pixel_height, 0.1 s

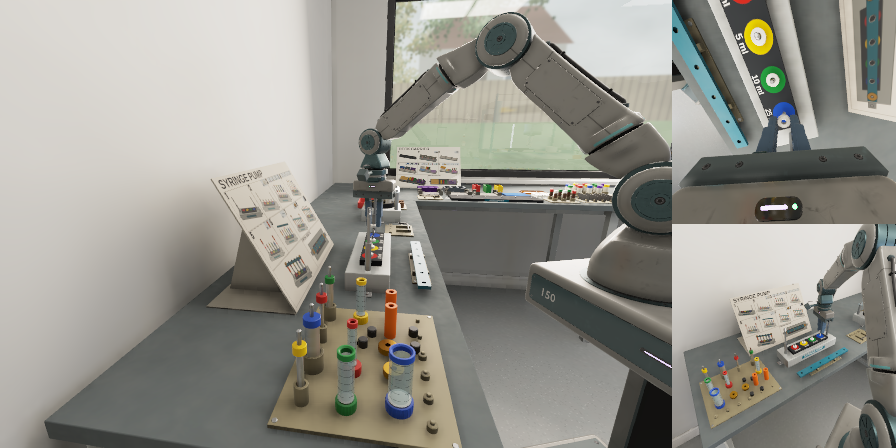R 108 238 893, 1 100 0, -93 1 37, 17. Camera 338, 0 26 96, 100 1 0

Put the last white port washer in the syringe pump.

R373225089500500500483
